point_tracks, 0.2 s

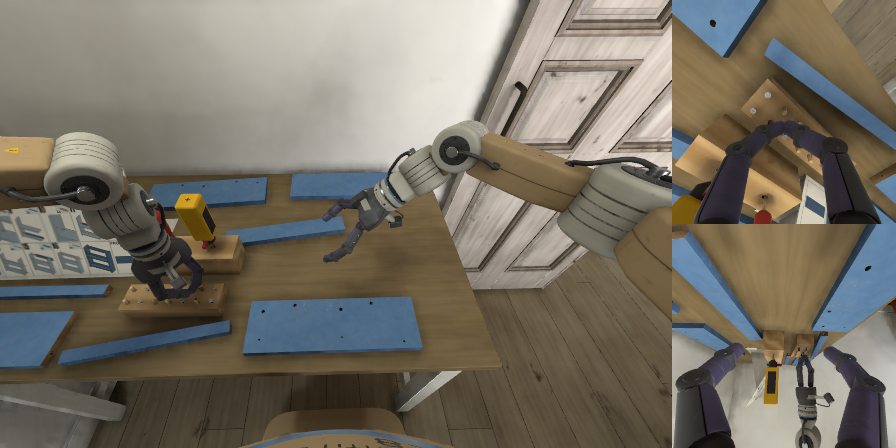R -16 25 584, -71 49 51, 4 75 -66, 94, tips 0 -56 146, 0 55 146. L -305 137 563, 0 66 75, -68 55 -49, 0, tips 0 6 146, 0 -5 146. Base. Camera 592, 0 -66 -75
0: (370.8, 205.5, 0.524)
1: (326.8, 215.4, 0.622)
2: (328.1, 256.8, 0.547)
3: (0.000, -0.056, 0.146)
4: (0.000, 0.055, 0.146)
10: (159.7, 256.1, 0.473)
11: (183.0, 292.4, 0.559)
12: (192.1, 285.9, 0.568)
13: (0.000, 0.006, 0.146)
14: (0.000, -0.005, 0.146)
base: (0.000, 0.000, 0.000)

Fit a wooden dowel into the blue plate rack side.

0: (370.9, 205.6, 0.524)
1: (326.8, 215.4, 0.622)
2: (328.1, 256.9, 0.546)
10: (160.6, 258.0, 0.468)
11: (184.0, 294.3, 0.553)
12: (193.3, 287.9, 0.563)
13: (0.000, 0.006, 0.144)
14: (0.000, -0.002, 0.143)
